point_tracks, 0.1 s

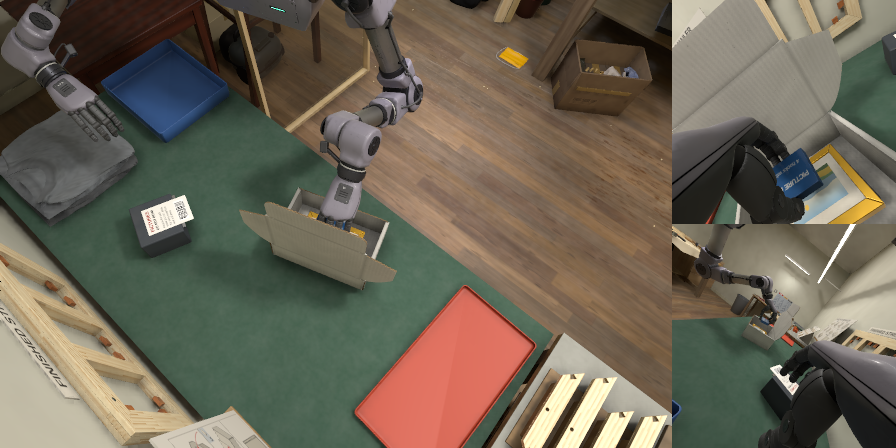R -570 -248 1058, 24 60 76, 75 38 -54, 75, tips 15 2 124, 25 92 125, 5 92 125, -15 92 122, -37 89 109. L -13 -4 1031, -7 52 85, 38 -78 50, 45, tips 15 -13 124, 23 -73 125, 5 -73 125, -13 -73 122, -32 -67 110. Base. Camera 1047, 3 -43 -90
0: (72.2, 82.8, 0.967)
1: (98.1, 119.0, 1.084)
2: (115.7, 128.6, 1.033)
3: (0.015, 0.002, 0.124)
4: (0.025, 0.092, 0.125)
5: (0.005, 0.092, 0.125)
6: (-0.015, 0.092, 0.122)
7: (-0.037, 0.089, 0.109)
10: (333.1, 193.0, 0.928)
11: (334.9, 211.3, 1.047)
12: (324.6, 232.0, 1.014)
13: (0.015, -0.013, 0.124)
14: (0.023, -0.073, 0.125)
15: (0.005, -0.073, 0.125)
16: (-0.013, -0.073, 0.122)
17: (-0.032, -0.067, 0.110)
base: (0.000, 0.000, 0.000)

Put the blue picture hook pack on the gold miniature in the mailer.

0: (72.1, 82.7, 0.967)
1: (98.0, 118.9, 1.084)
2: (115.5, 128.5, 1.033)
4: (0.024, 0.092, 0.125)
10: (332.9, 193.0, 0.928)
11: (333.5, 213.5, 1.043)
12: (325.5, 229.6, 1.018)
13: (0.015, -0.026, 0.122)
14: (0.022, -0.066, 0.124)
15: (0.005, -0.068, 0.124)
16: (-0.013, -0.072, 0.122)
17: (-0.033, -0.067, 0.110)
